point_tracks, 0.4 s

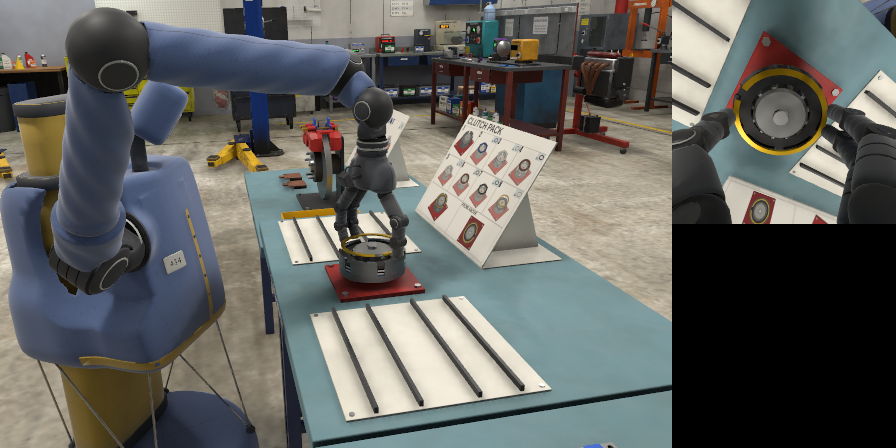R 70 32 1169, 1 94 34, -66 -25 71, 116, tips 0 -75 176, 15 65 178, -15 63 178. Base. Camera 1340, -3 -95 -32
0: (370.6, 181.4, 1.128)
1: (394.3, 248.0, 1.120)
2: (347.2, 229.8, 1.217)
3: (0.000, -0.075, 0.176)
4: (0.015, 0.065, 0.178)
5: (-0.015, 0.063, 0.178)
base: (0.000, 0.000, 0.000)

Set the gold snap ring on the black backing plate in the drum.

0: (371.1, 182.1, 1.131)
1: (395.6, 248.7, 1.121)
2: (347.0, 230.6, 1.220)
3: (0.000, -0.077, 0.176)
4: (0.015, 0.067, 0.178)
5: (-0.015, 0.065, 0.178)
